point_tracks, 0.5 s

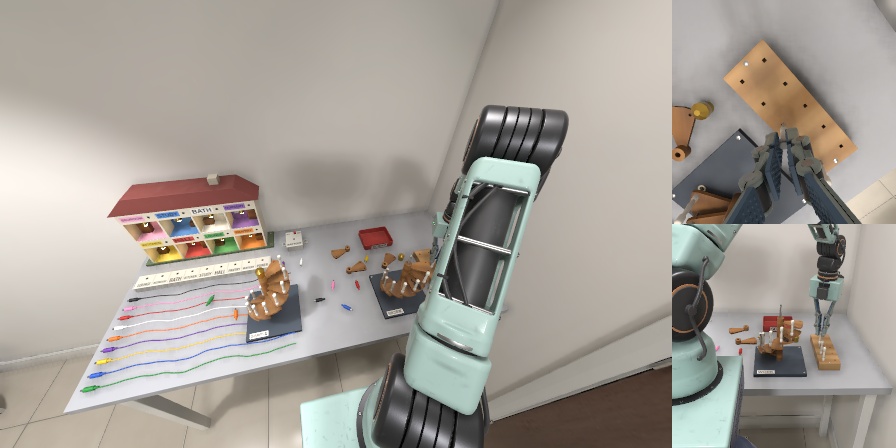R 359 121 806, 0 75 66, 97 17 -19, 8. Base. Camera 729, 0 -74 -67
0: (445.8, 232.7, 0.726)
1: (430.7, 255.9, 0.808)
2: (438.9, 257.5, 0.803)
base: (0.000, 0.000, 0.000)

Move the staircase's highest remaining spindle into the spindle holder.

0: (445.1, 234.2, 0.730)
1: (431.3, 257.3, 0.812)
2: (437.2, 258.4, 0.808)
